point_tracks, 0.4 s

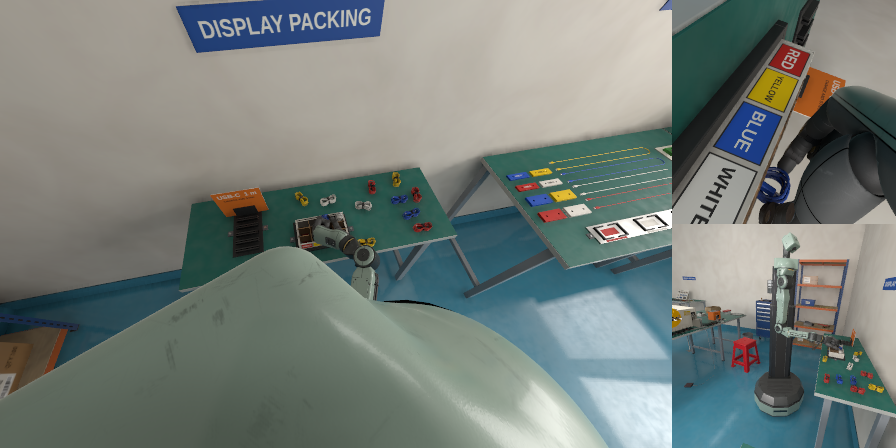R -43 -12 884, -8 -62 78, -100 6 -5, 20, tips 19 29 149, 20 82 150, 8 54 76, -13 52 67. Base. Head 56 59. Camera 1597, 0 -52 -85
0: (325.4, 240.8, 0.791)
1: (329.2, 219.6, 0.885)
2: (319.1, 220.2, 0.883)
3: (0.019, 0.029, 0.149)
4: (0.020, 0.082, 0.150)
5: (0.008, 0.054, 0.076)
6: (-0.013, 0.052, 0.067)
base: (0.000, 0.000, 0.000)
head: (0.972, 1.024)

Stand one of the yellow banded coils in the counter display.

0: (326.1, 239.6, 0.785)
1: (329.8, 218.4, 0.879)
2: (319.6, 219.0, 0.878)
4: (0.020, 0.084, 0.150)
5: (0.008, 0.053, 0.085)
6: (-0.013, 0.049, 0.078)
head: (0.971, 1.024)
